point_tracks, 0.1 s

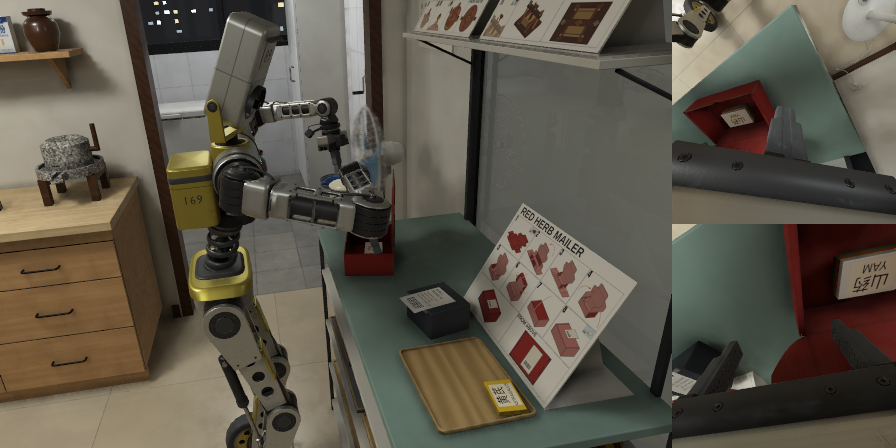R 114 47 1479, 34 86 37, 2 -40 91, 104. L 7 -189 1770, 18 95 24, 61 -31 73, 0. Base. Camera 754, -6 -92 -39
0: (361.7, 202.6, 1.434)
1: (376.1, 249.3, 1.422)
2: (373.9, 230.5, 1.536)
10: (330.5, 132.8, 1.741)
11: (338.9, 167.0, 1.778)
12: (335.3, 168.3, 1.763)
base: (0.000, 0.000, 0.000)

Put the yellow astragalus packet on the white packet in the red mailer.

0: (364.1, 205.4, 1.372)
1: (380.5, 253.9, 1.359)
2: (377.5, 234.2, 1.473)
10: (330.6, 132.7, 1.741)
11: (338.9, 167.0, 1.778)
12: (335.3, 168.3, 1.763)
